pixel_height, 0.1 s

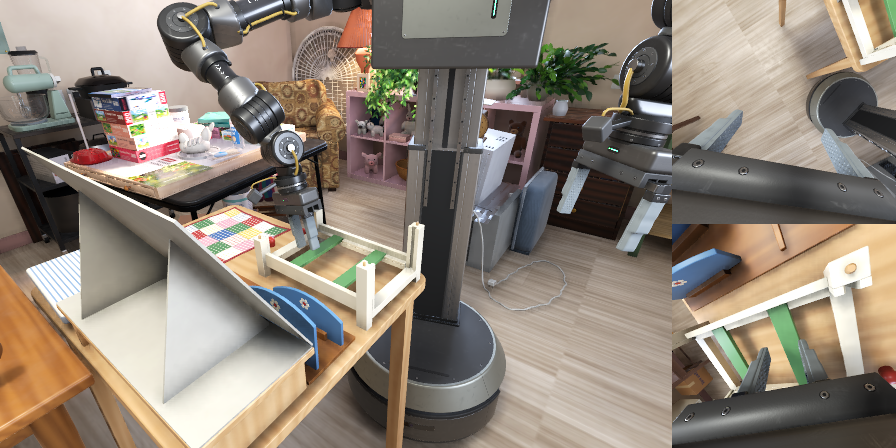R -76 410 714, 20 96 -19, -65 28 71, 40. L 372 260 491, -17 99 -3, -14 0 99, 110. Base. Camera 491, -1 46 89, 100 3 0

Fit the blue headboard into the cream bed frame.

R303244091504519501500 L594222231 B500500500
